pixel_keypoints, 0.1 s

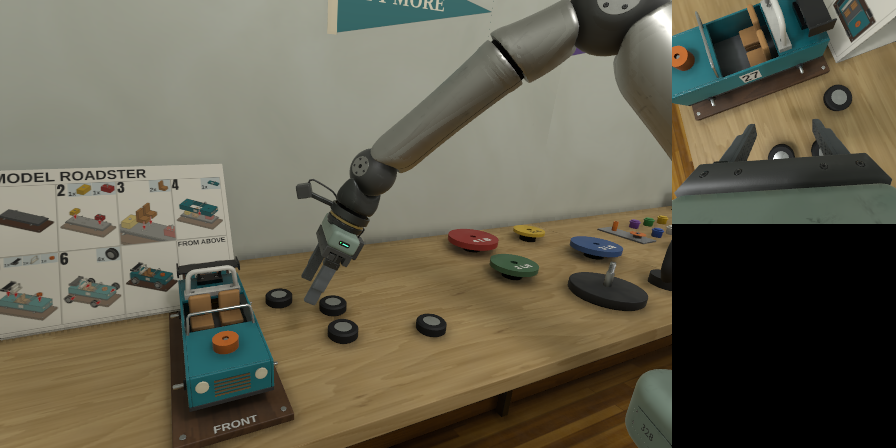R -45 106 674, -47 86 21, -13 -30 94, 80. Base. Camera 1250, 3 -95 -31

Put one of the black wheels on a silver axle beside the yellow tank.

R525506593498603574482568559 B500500500
